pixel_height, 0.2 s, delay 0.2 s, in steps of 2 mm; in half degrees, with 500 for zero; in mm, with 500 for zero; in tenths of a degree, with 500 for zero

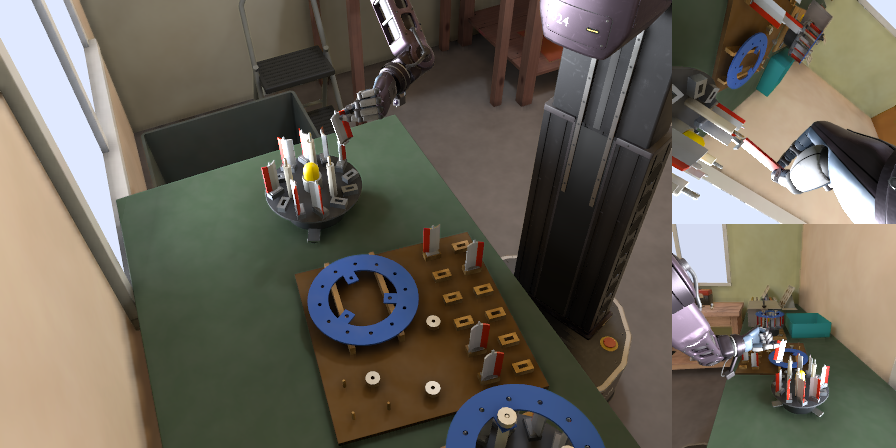R -50 762 994, -97 9 -23, 23 -9 -97, 0, tips 13 34 104, 14 45 105, 5 38 53, -8 35 48, -18 34 44. Base. Camera 1853, -6 73 68, 100 9 0

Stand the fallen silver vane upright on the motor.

R351122534513490504500t501509497i501491497m500499501r500500501l500500500
